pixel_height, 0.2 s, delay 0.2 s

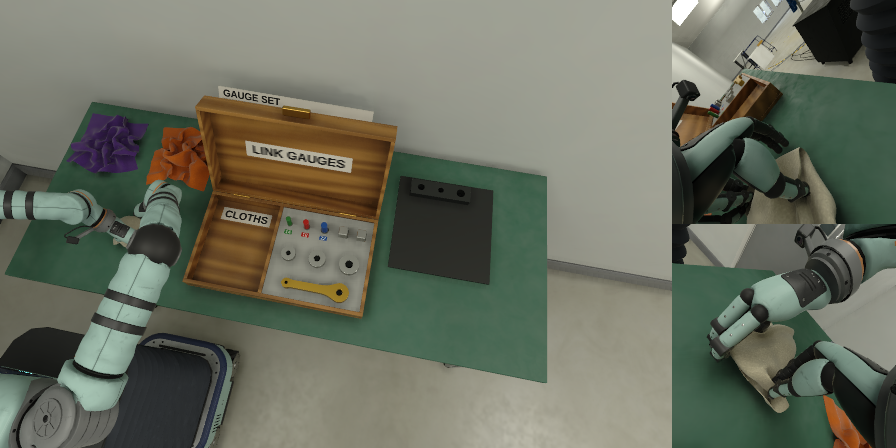R -535 1074 426, 0 100 0, -98 0 19, 0, tips 13 31 106, 18 43 106, 3 42 107. L -569 1080 353, 0 100 0, -94 0 33, 51, tips 12 -8 105, 17 -71 106, 3 -71 105. Base. Camera 1107, 0 93 36, 100 0 0

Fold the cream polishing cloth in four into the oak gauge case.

R154220033500500500500t504537483i497479489m501487492 L141245018501503500501t500500500i500500500m500500500 B500500500
